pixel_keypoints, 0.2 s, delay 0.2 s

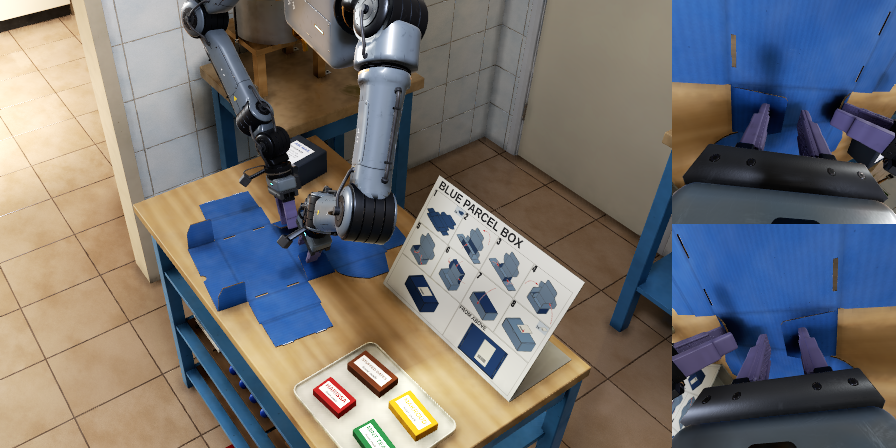R -120 -8 1900, 18 93 32, -40 -23 89, 41. L -69 62 1820, -18 45 87, -40 -84 36, 41. Base. Camera 1282, 0 -76 -65

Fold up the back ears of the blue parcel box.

R444438504458507505451500501 L478510509467527508474555510 B500500500
